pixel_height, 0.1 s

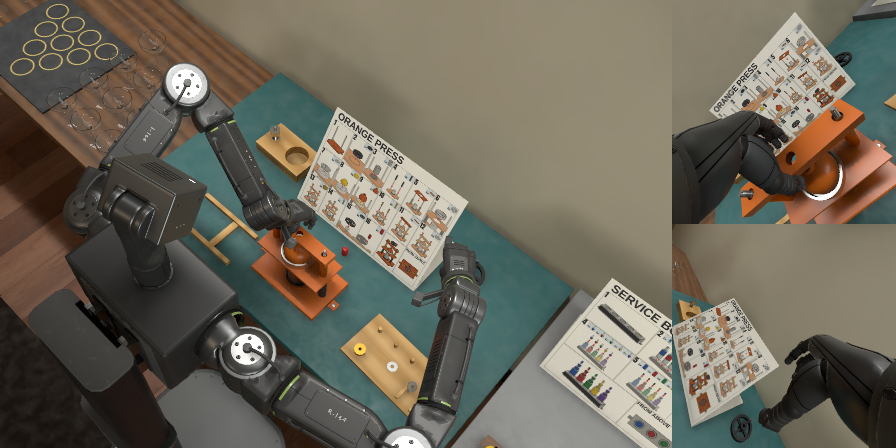R 288 1259 681, 5 91 41, 11 -41 90, 45, tips 12 -1 103, 13 76 102, 5 37 63, -9 34 56, -18 33 50. L -21 1391 821, -3 100 -2, -71 -4 -70, 48, tips 12 -9 105, 18 -70 106, 3 -70 106, -11 -70 102, -23 -72 92. Base. Camera 1622, 4 85 52, 100 -5 0

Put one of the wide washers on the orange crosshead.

R435281307492491501486t500511488i500490489m500500500r500500500l500500499 L296213267504507496499t500500500i500499500m500499500r500499500l500500500 B500500500
